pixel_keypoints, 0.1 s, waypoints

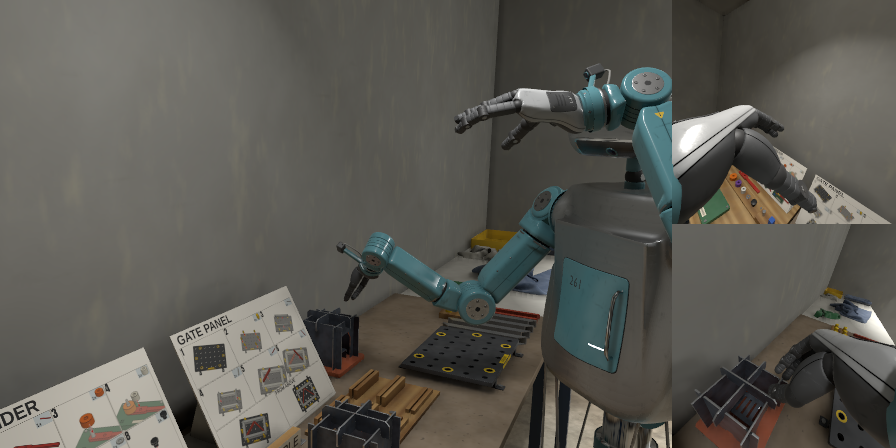R 37 195 1623, -47 81 34, 35 -18 92, 18, tips 15 31 124, 21 63 126, 4 63 125. L 234 -142 918, -64 37 67, 76 21 61, 96, tips 15 12 123, 21 -106 124, 4 -106 125. Camera 686, 1 -98 -17

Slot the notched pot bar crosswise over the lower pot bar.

R540552499514606493518599499t500500500i500500500m500500500 L716303501669379501625346500
